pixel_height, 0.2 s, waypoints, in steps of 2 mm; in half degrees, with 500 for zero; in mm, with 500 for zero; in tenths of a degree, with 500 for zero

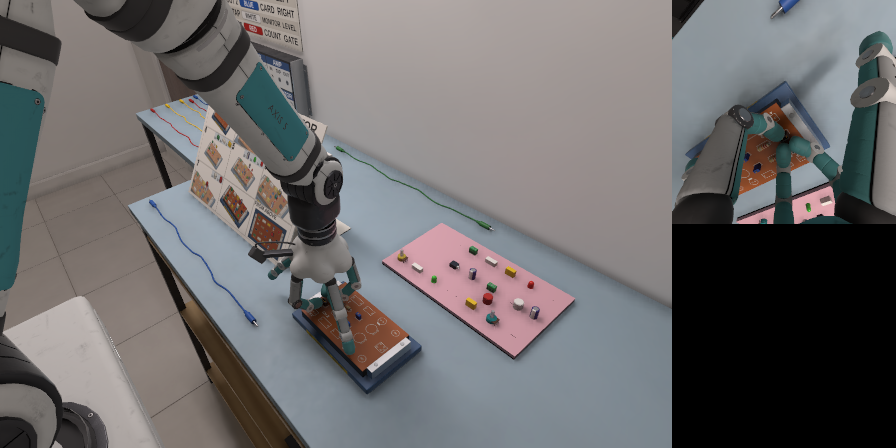R -61 564 512, -2 100 -1, 77 2 63, 11, tips 0 -13 133, 108 -35 133, 9 11 132, -8 11 133, -110 -36 132. Base. Camera 1403, -4 61 79, 100 7 0

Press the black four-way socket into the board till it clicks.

R323300420500500500501t500499500i504498496m500500501r500500500l498500498 B500500500
